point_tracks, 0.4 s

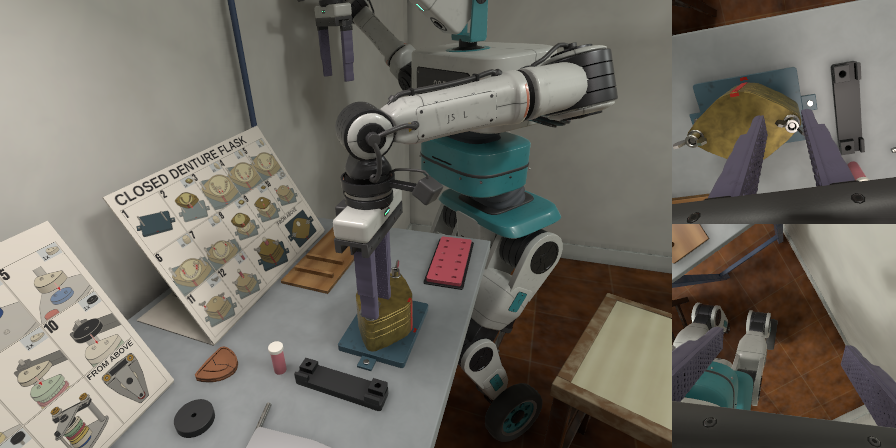R 5 -405 1121, 9 88 46, -41 -39 83, 128. L 61 114 626, 10 88 47, -45 46 -77, 38. Base. Camera 497, -9 -88 -46
0: (332.5, 23.7, 1.066)
1: (348.8, 75.5, 1.060)
2: (326.0, 70.5, 1.182)
10: (370.3, 229.3, 0.570)
11: (367.8, 310.9, 0.604)
12: (382.4, 287.7, 0.648)
base: (0.000, 0.000, 0.000)

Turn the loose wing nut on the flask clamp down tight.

0: (332.4, 23.8, 1.066)
1: (348.7, 75.5, 1.061)
2: (325.9, 70.5, 1.183)
10: (364.0, 230.8, 0.567)
11: (366.6, 305.1, 0.614)
12: (371.7, 296.9, 0.630)
